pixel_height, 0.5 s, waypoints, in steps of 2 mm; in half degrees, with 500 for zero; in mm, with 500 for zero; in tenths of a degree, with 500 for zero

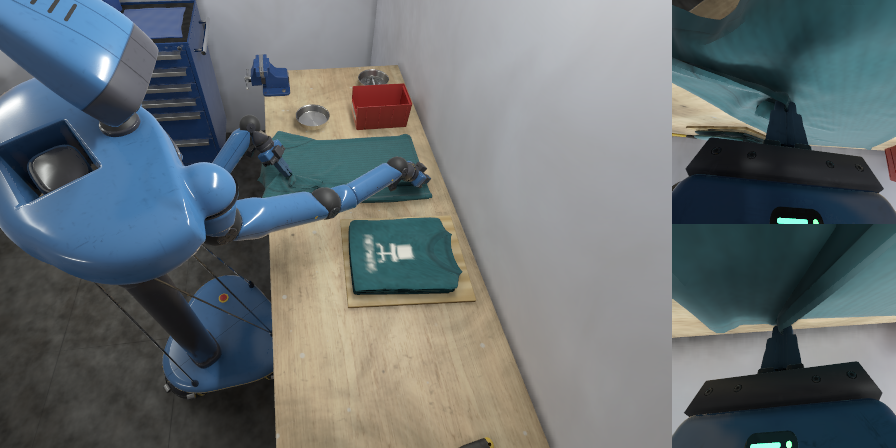R 380 1080 999, 65 66 38, -51 0 86, 2. L -161 1075 1015, 55 80 -25, 42 0 91, 4. Base. Camera 1991, 2 81 58, 100 -3 0

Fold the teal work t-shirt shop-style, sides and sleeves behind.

R429175471500500500501 L284169481494508488502 B500500500
